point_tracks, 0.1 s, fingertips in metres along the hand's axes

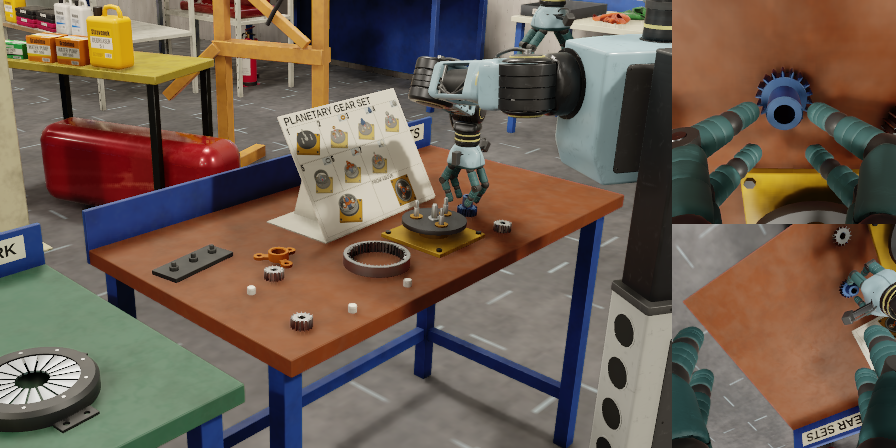R 495 -376 1945, -1 93 37, -96 9 -25, 112, tips 19 -66 131, 19 66 131, -19 66 131, -19 -66 131. L 309 -65 2007, 0 93 37, 72 26 -64, 34, tips 19 24 131, 19 -26 131, -19 -26 131, -19 25 131. Base. Camera 723, 1 -93 -37
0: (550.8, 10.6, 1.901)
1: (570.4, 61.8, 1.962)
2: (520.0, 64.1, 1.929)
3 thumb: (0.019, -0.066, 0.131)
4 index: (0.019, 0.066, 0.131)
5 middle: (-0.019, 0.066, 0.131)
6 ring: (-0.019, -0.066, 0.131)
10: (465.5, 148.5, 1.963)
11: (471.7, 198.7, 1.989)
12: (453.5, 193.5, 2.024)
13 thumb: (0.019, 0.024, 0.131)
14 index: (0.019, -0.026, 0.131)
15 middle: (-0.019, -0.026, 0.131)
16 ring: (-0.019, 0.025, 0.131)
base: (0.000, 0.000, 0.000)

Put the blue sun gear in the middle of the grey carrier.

0: (550.9, 10.6, 1.901)
1: (570.4, 61.8, 1.962)
2: (520.1, 64.0, 1.929)
10: (465.4, 150.5, 1.964)
11: (467.0, 199.4, 2.000)
12: (457.7, 196.7, 2.017)
13 thumb: (0.019, 0.013, 0.131)
14 index: (0.019, -0.014, 0.131)
15 middle: (-0.019, -0.014, 0.131)
16 ring: (-0.019, 0.013, 0.131)
